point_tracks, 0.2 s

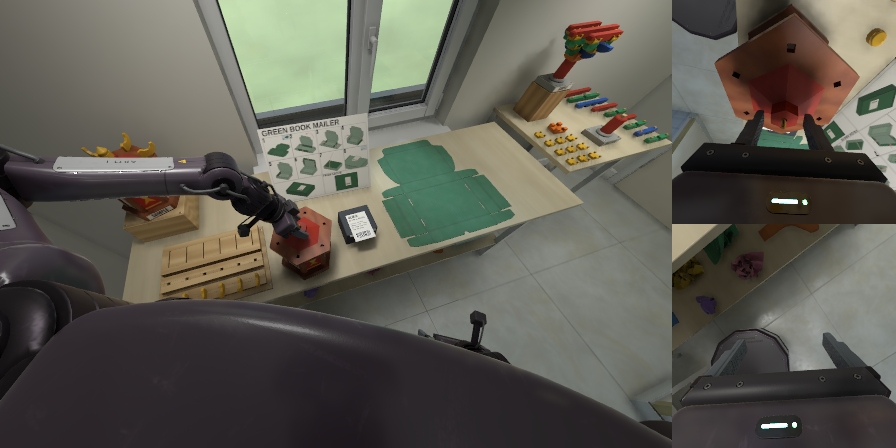R 293 315 610, 7 21 98, 97 19 -11, 110. L -107 8 666, 37 32 87, -45 -76 47, 56. Base. Camera 772, 0 -52 -85
0: (464.2, 355.0, 0.493)
1: (418.3, 332.8, 0.617)
2: (467.5, 344.8, 0.602)
10: (274.6, 211.0, 0.561)
11: (294.4, 216.1, 0.683)
12: (304.0, 235.8, 0.648)
base: (0.000, 0.000, 0.000)

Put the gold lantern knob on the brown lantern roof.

0: (464.2, 355.0, 0.492)
1: (418.3, 332.8, 0.617)
2: (467.4, 344.8, 0.602)
10: (272.1, 204.3, 0.541)
11: (293.2, 211.8, 0.662)
12: (302.3, 230.2, 0.629)
